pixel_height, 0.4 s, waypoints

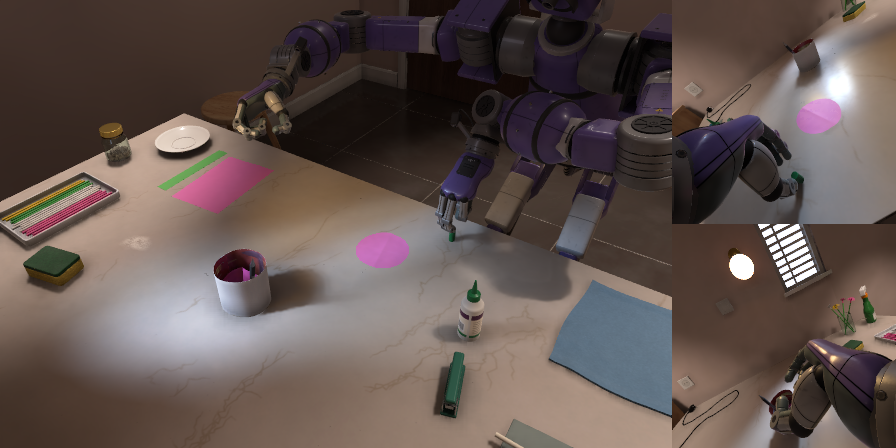R -151 483 907, 29 45 -84, -92 -11 -38, 13, tips 17 28 106, 17 67 108, 6 44 74, -10 41 66. L 201 670 879, 0 100 0, 62 0 78, 27, tips 15 -26 124, 24 -68 125, 6 -68 125, -10 -40 66. Camera 723, -3 61 80, 100 5 0

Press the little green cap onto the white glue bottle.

R267136241500500500501i501500500m500500500r500500500 L452231022500500500501t500500500i500500499m500500500r500500500
